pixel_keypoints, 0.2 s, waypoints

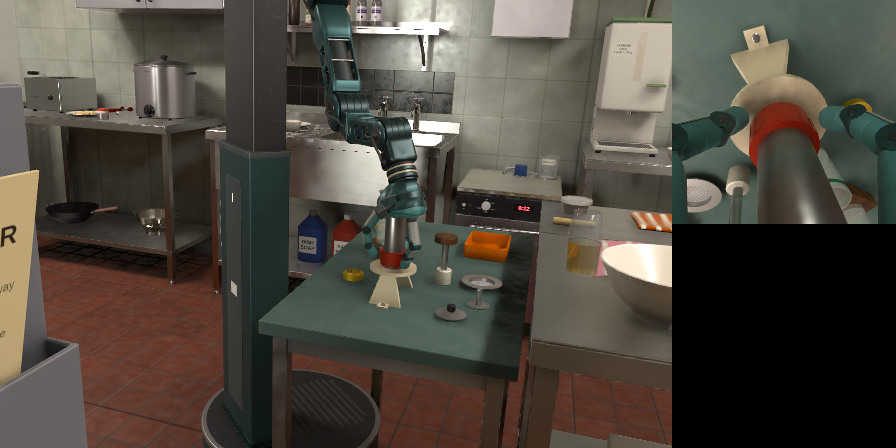R 120 59 1255, -11 91 41, -45 -41 79, 65, tips 0 -41 152, 35 20 152, -35 20 153. Base. Camera 1278, 3 -96 -26

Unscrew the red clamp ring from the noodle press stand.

R565461500569556498545527502t500500500i500501500m500500500 B500500500
